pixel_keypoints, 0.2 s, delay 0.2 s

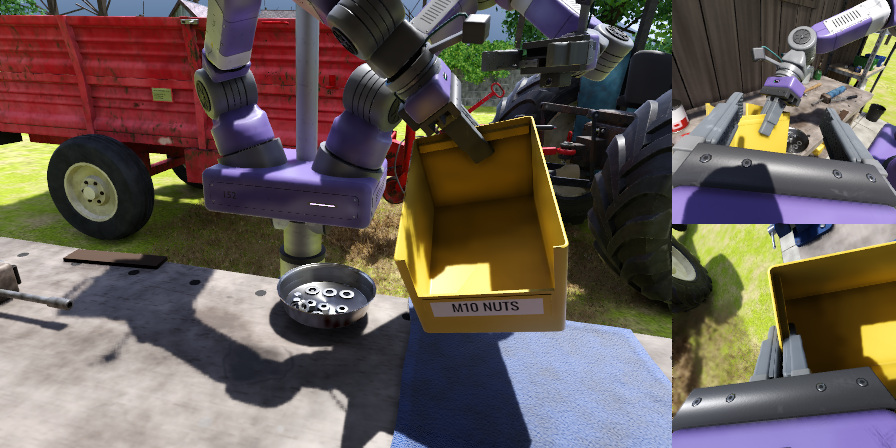R 194 -103 541, 71 63 32, -23 64 -74, 7. L 265 -239 578, -84 24 -48, -54 -24 81, 94. Camera 355, 3 -93 -37

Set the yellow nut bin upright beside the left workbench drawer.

R617342536655451518656459524 L728247500
